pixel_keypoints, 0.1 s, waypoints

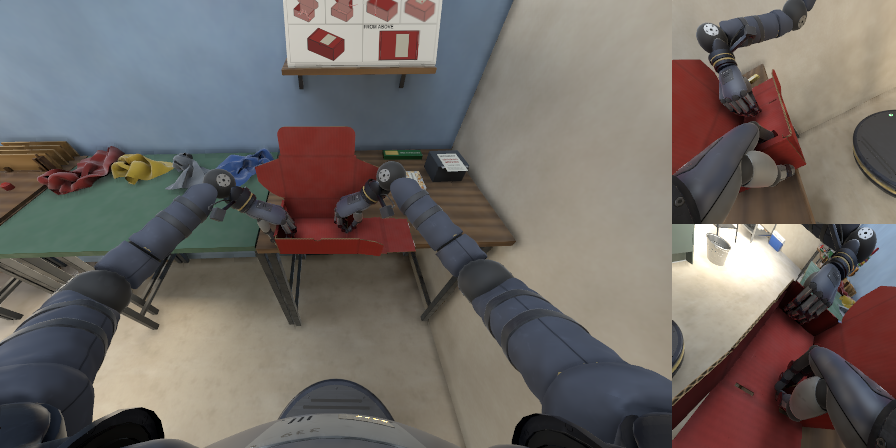R 37 16 708, 1 65 76, -100 -1 2, 0, tips 13 40 122, 20 51 123, 4 51 124, -12 49 121, -27 51 109. L -167 52 663, 8 79 61, -99 11 -1, 11, tips 16 -42 125, 21 -65 123, 4 -70 124, -13 -69 121, -27 -85 109. Base. Head 1 49. Camera 1426, 0 -66 -75

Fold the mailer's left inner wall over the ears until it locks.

R511469518515510513506510513t503509498i500498499m500498500r499501500l500500500 L435483535443532528449531528t501482494i500499500m500500500r500501500l500501500 B500500500 E499500
